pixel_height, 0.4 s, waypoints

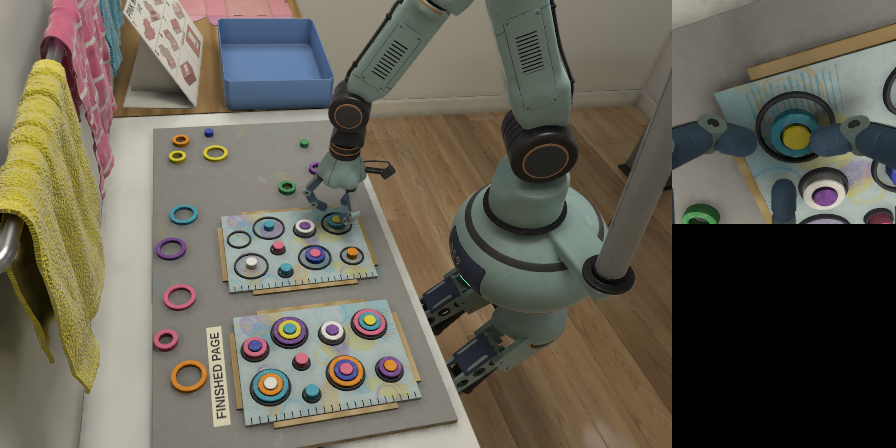R 72 793 888, -1 100 0, -55 -1 -83, 40, tips 0 -28 132, 24 14 132, -24 14 132. Base. Camera 839, 6 68 73, 100 -9 0

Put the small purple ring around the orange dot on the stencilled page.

R319161051501500500501t500500500i500500500m500500500 B500500500
